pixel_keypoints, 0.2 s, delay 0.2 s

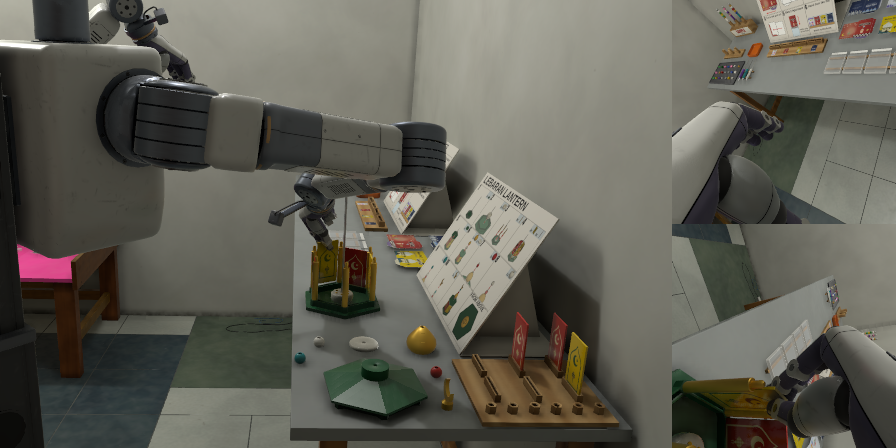R -21 43 1403, 38 76 52, -45 -34 83, 0, tips 15 39 125, 24 50 126, 6 53 125, -10 43 56, -22 42 51. L -377 -296 1472, -4 96 27, -63 18 -75, 96, tips 15 12 123, 21 -106 124, 4 -106 125, -13 -107 122, -28 -104 102. Base. Camera 528, 4 -96 -27

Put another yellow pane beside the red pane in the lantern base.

R467469501492534501488529501t506522491i499496498m499493496r500499500l501499500 L335227500 B500500500
